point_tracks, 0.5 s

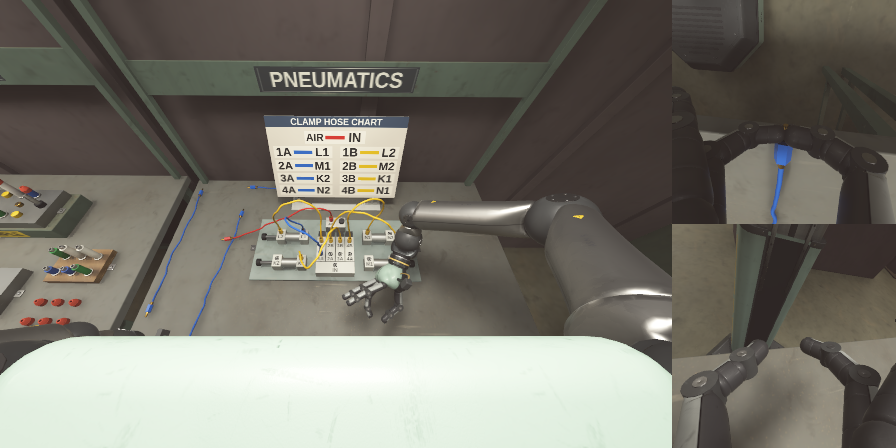R 119 256 634, -39 92 -6, -90 -39 -21, 29, tips 0 -24 144, 23 102 129, 0 23 146, -23 103 129. L -469 405 694, 11 55 83, -99 4 11, 0, tips 0 9 128, 23 -88 140, 0 -6 130, -23 -91 139. Base. Head 0 57. Camera 818, 0 -54 -84
0: (392.8, 274.0, 0.641)
1: (384.5, 316.2, 0.639)
2: (369.6, 310.9, 0.629)
3: (0.000, -0.024, 0.144)
4: (0.023, 0.102, 0.129)
5: (0.000, 0.023, 0.146)
6: (-0.023, 0.103, 0.129)
10: (153.3, 350.5, 0.595)
11: (180.5, 353.7, 0.695)
12: (186.4, 353.9, 0.693)
13: (0.000, 0.009, 0.128)
14: (0.023, -0.088, 0.140)
15: (0.000, -0.006, 0.130)
16: (-0.023, -0.091, 0.139)
base: (0.000, 0.000, 0.000)
head: (0.000, 0.999)

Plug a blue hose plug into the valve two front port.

0: (392.8, 273.9, 0.641)
1: (384.4, 316.1, 0.639)
2: (369.6, 310.8, 0.629)
3: (0.000, -0.025, 0.145)
10: (121.5, 398.0, 0.538)
11: (157.4, 394.3, 0.638)
12: (163.6, 394.6, 0.635)
13: (0.000, -0.004, 0.119)
14: (0.023, -0.091, 0.138)
15: (0.000, 0.015, 0.114)
16: (-0.023, -0.091, 0.138)
